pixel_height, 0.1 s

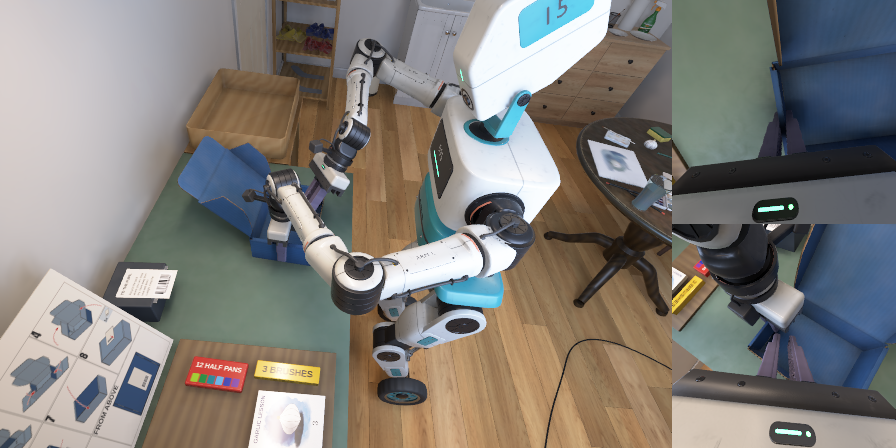R -15 705 650, -45 83 -32, -37 15 92, 16. L -57 797 587, 0 100 0, 11 0 99, 8. Base. Camera 826, 8 74 66, 99 -11 0

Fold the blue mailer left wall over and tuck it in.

R300225122493488514500 L282254024500500500497
